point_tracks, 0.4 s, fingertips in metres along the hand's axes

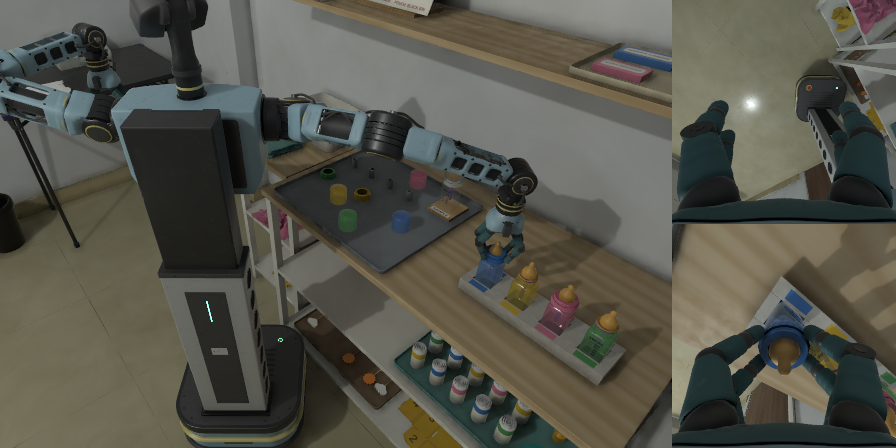R 397 70 1138, 0 78 63, 98 13 -16, 38, tips 19 -27 131, 19 27 131, -19 27 130, -19 -27 131. L -678 -342 1394, 0 78 62, 100 0 0, 112, tips 19 66 131, 19 -66 131, -19 -66 131, -19 66 131. Base. Camera 893, 0 -78 -62
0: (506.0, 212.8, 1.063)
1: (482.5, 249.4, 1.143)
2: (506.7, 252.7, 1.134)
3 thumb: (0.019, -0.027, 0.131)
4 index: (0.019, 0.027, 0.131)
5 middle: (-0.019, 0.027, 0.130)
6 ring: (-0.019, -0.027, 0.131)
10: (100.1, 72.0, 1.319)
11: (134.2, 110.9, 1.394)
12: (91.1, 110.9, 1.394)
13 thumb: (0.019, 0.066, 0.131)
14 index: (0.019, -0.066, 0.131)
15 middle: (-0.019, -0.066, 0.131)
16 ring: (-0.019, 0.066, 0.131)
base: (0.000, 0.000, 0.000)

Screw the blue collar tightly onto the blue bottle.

0: (505.9, 213.1, 1.064)
1: (489.8, 245.9, 1.155)
2: (500.0, 256.9, 1.123)
3 thumb: (0.018, -0.013, 0.127)
4 index: (0.021, 0.005, 0.123)
5 middle: (-0.017, 0.005, 0.123)
6 ring: (-0.017, -0.005, 0.124)
10: (100.1, 72.0, 1.320)
11: (134.3, 110.9, 1.394)
12: (91.1, 110.9, 1.395)
